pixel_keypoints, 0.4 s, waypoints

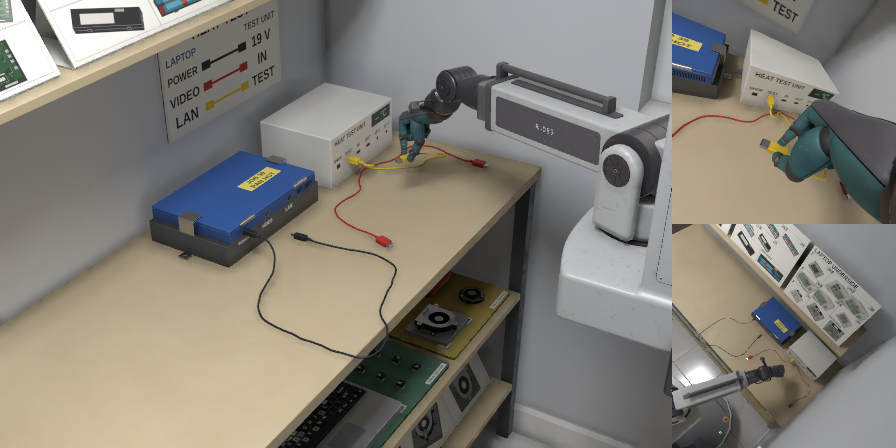R 159 -155 2147, -13 89 44, -45 -44 77, 0, tips 14 35 121, 16 58 121, 7 33 71, -8 28 65, -16 31 56. Base. Camera 1074, -2 -86 -51

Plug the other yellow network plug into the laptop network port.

R549342468538420472538414473t506535481i508464481m500500500r500500499l500500501 B500500500
